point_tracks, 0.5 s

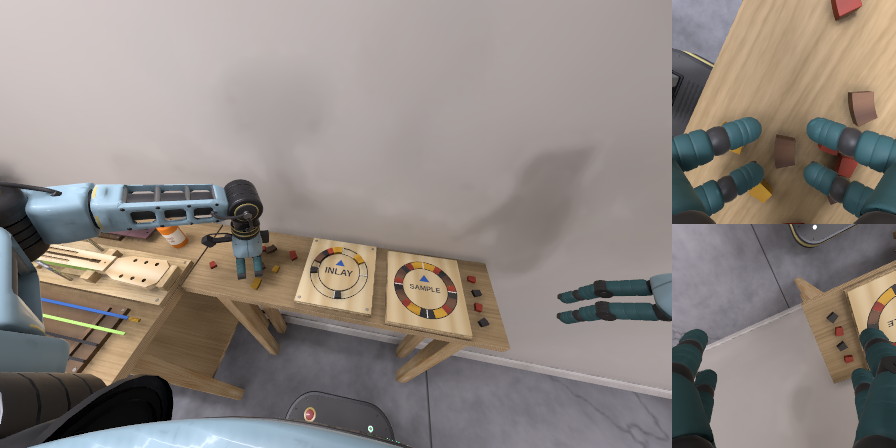R 408 154 316, 0 66 75, -82 -43 38, 112, tips 19 -66 131, 19 66 131, -19 66 131, -19 -66 131. L -230 109 599, -20 70 69, -31 -71 63, 28, tips 19 22 109, 19 -22 109, -19 -22 109, -19 22 109. Base. Camera 546, 0 -66 -75
0: (739.9, 296.3, 0.226)
1: (690.7, 362.9, 0.291)
2: (567.8, 305.5, 0.341)
3: (0.019, -0.066, 0.131)
4: (0.019, 0.066, 0.131)
5: (-0.019, 0.066, 0.131)
6: (-0.019, -0.066, 0.131)
10: (245.6, 234.0, 0.516)
11: (248.3, 256.5, 0.614)
12: (249.5, 271.3, 0.584)
13: (0.019, 0.022, 0.109)
14: (0.019, -0.022, 0.109)
15: (-0.019, -0.022, 0.109)
16: (-0.019, 0.022, 0.109)
base: (0.000, 0.000, 0.000)

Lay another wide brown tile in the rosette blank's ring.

0: (740.1, 296.6, 0.226)
1: (690.7, 363.0, 0.291)
2: (567.8, 305.6, 0.340)
10: (248.6, 239.8, 0.534)
11: (250.9, 262.9, 0.627)
12: (251.8, 273.1, 0.606)
13: (0.019, 0.013, 0.109)
14: (0.019, -0.014, 0.109)
15: (-0.019, -0.014, 0.109)
16: (-0.019, 0.014, 0.109)
